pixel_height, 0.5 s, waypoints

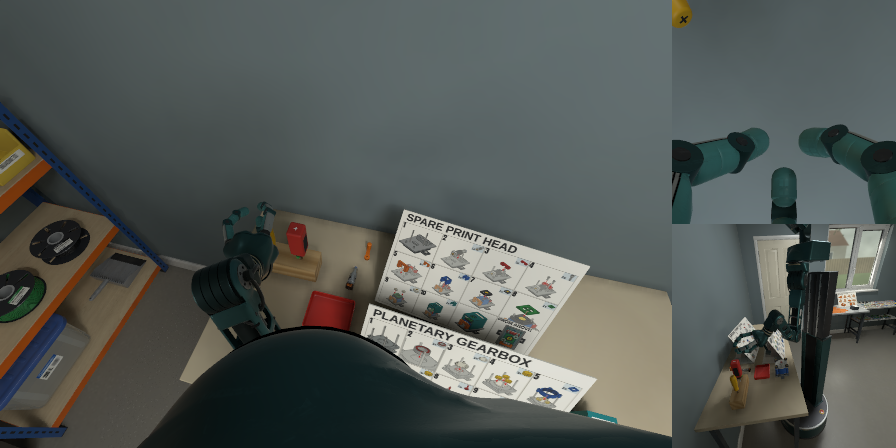R -172 516 379, -13 22 97, -25 -95 18, 25, tips 0 -21 153, 18 10 153, -18 10 153. Base. Camera 861, 0 82 57, 100 0 0

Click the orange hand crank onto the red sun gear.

R255213345500500500501t500500500i500500500m500500500 B561492352
